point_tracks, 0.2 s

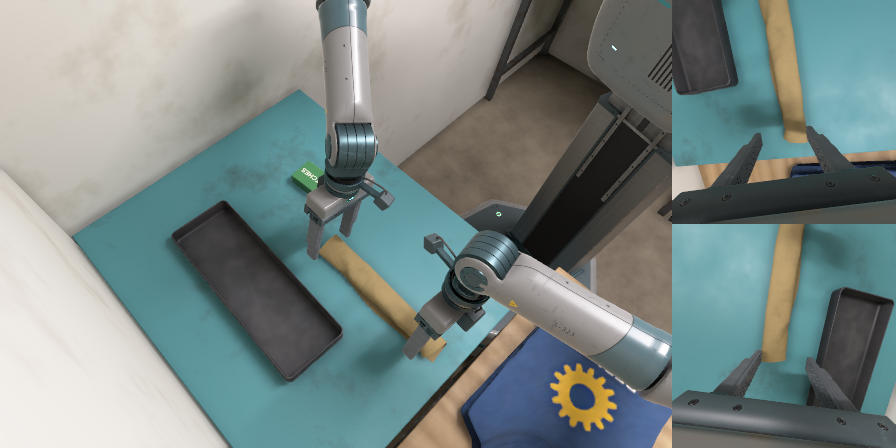R -13 34 949, -14 61 78, -71 48 -51, 80. L 165 205 852, -17 59 79, 74 -45 49, 80. Base. Camera 899, 1 -51 -86
0: (337.3, 201.3, 0.856)
1: (345.8, 227.8, 0.975)
2: (310.1, 252.4, 0.924)
10: (449.2, 306.2, 0.757)
11: (442.8, 320.2, 0.877)
12: (407.0, 351.7, 0.828)
base: (0.000, 0.000, 0.000)

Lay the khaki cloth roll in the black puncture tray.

0: (331.0, 202.9, 0.861)
1: (347.4, 221.9, 0.982)
2: (311.4, 250.0, 0.944)
10: (448.5, 313.6, 0.757)
11: (450.7, 319.5, 0.878)
12: (414.3, 355.0, 0.841)
